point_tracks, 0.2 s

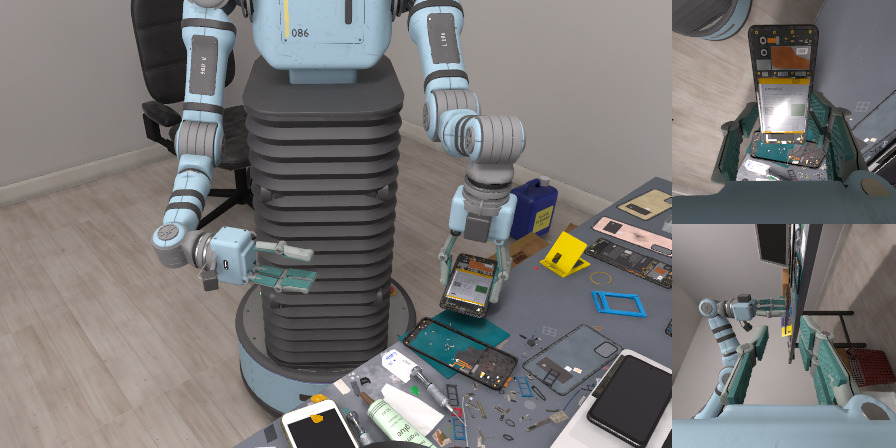R -55 70 885, 96 15 -24, 0 85 53, 40. L 206 85 844, -1 85 53, 92 21 -32, 64. Camera 568, 0 -85 -53
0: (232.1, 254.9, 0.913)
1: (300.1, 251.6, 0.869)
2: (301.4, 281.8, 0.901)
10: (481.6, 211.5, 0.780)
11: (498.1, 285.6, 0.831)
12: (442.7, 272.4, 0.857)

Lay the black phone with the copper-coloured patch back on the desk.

0: (232.2, 254.8, 0.913)
1: (300.2, 251.6, 0.869)
2: (301.4, 281.7, 0.901)
10: (495.8, 210.7, 0.783)
11: (506.0, 289.0, 0.824)
12: (463.0, 267.4, 0.869)
